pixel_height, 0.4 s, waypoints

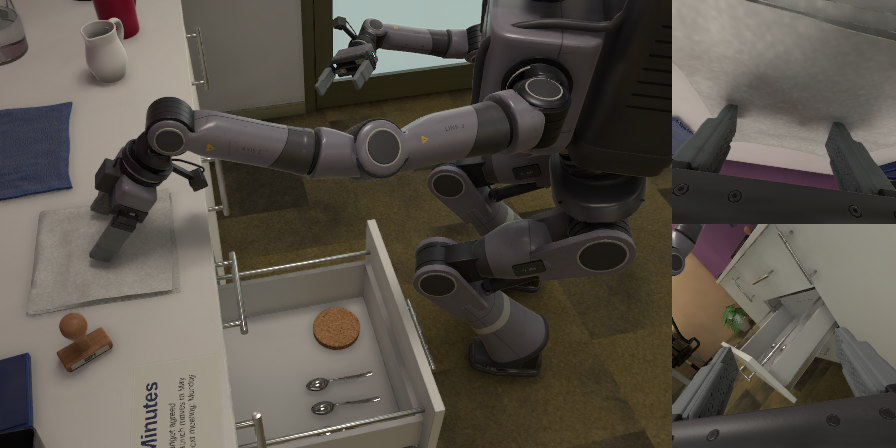R 6 869 1263, -40 8 -92, -81 44 39, 94. L -343 701 656, -60 79 -14, 23 0 -97, 86. Camera 1181, 0 73 69, 100 0 0

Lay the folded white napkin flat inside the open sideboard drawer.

R338084312500500500500 L102226474500500499480
